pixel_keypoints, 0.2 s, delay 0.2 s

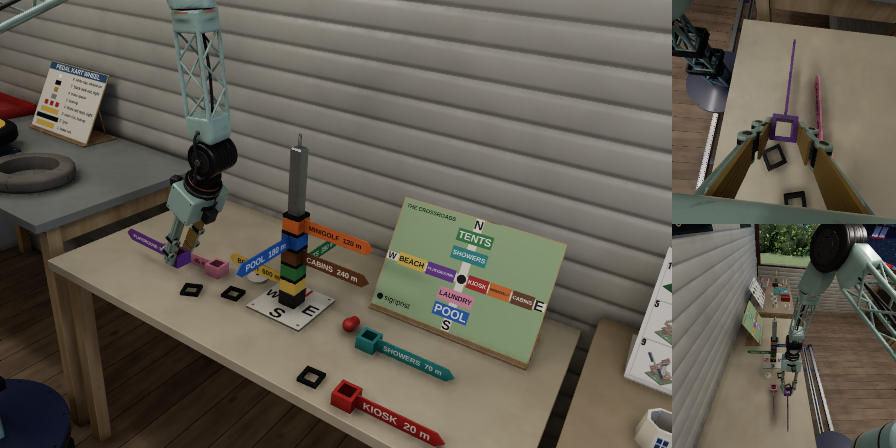R -420 74 1462, -40 68 61, 58 -32 75, 47. Camera 839, 8 -89 -44

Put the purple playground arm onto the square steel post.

R367447464347502469363491463
